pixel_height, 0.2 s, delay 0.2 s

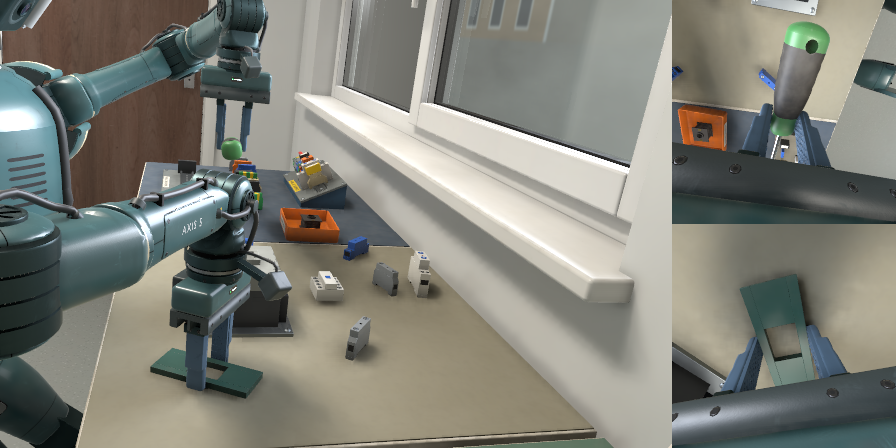R -107 390 630, 0 100 0, -27 0 -96, 49. L -154 185 994, -1 100 0, -99 -1 -17, 26. Base. Camera 402, 4 29 96, 99 -12 0

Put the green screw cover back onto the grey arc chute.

R208356025500500500494 L231142217500500500475
